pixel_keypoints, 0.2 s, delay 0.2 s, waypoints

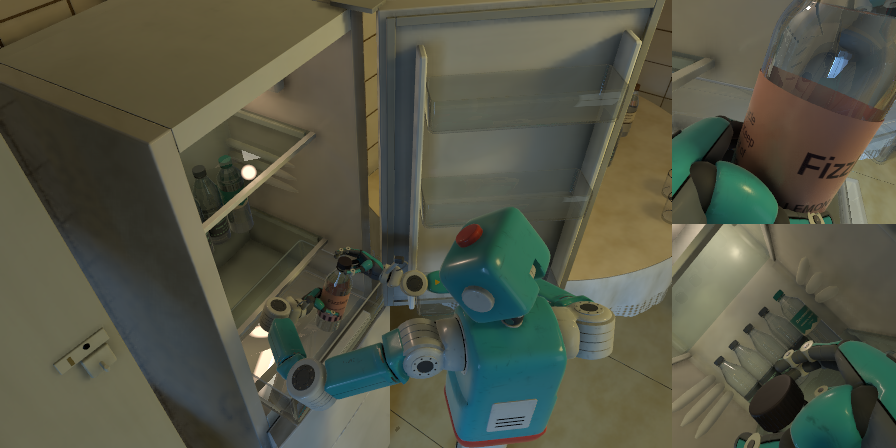R 15 85 1182, -91 9 -41, -36 -65 67, 45, tips 9 4 82, 16 58 82, 4 58 82, -7 27 43, -14 25 39. L 1 188 1266, 90 34 27, -3 66 -75, 46, tips 10 -3 82, 13 -61 84, 2 -57 84, -9 -59 81, -19 -60 72. Camera 2143, -7 -72 -69

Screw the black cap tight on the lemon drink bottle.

R552548497508570501500545494t500506500i500492500m500493500r500500500l500500500 L453594499499631504500605495t503454484i500514501m500518495r501509500l501504501
